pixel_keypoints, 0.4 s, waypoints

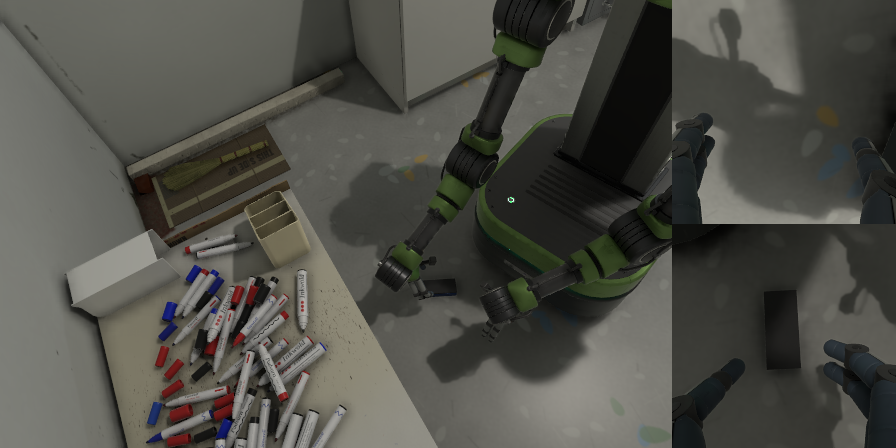R 265 168 1492, 53 44 73, 3 84 -53, 74, tips 0 -46 145, 12 45 146, -12 45 146. L 475 261 1404, 15 51 85, 69 -67 27, 126, tips 0 75 145, 12 -74 147, -12 -74 147. Camera 1478, -15 -51 -85

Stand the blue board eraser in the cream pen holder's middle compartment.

R570562509585566507589604510t500501500i500500500m500500500 L671615510680612509649667509
